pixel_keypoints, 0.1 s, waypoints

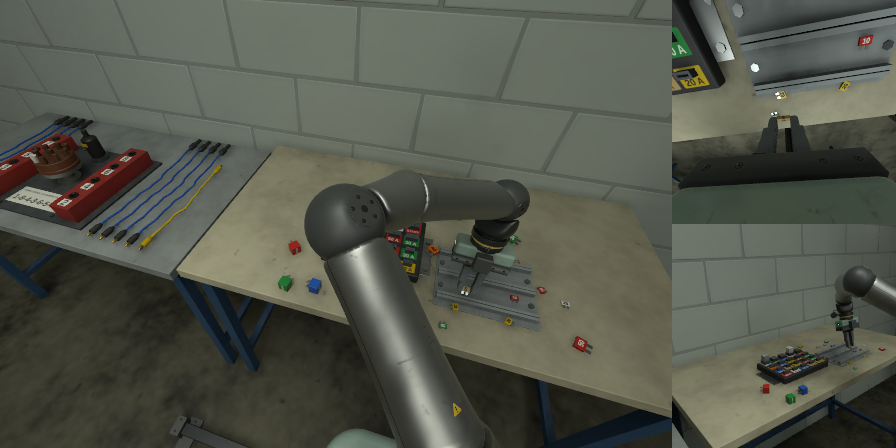R 297 142 691, -8 83 55, 93 26 -25, 18. Base. Camera 689, 0 -70 -71

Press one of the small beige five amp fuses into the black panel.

R632526493611578513620583520 B500499500
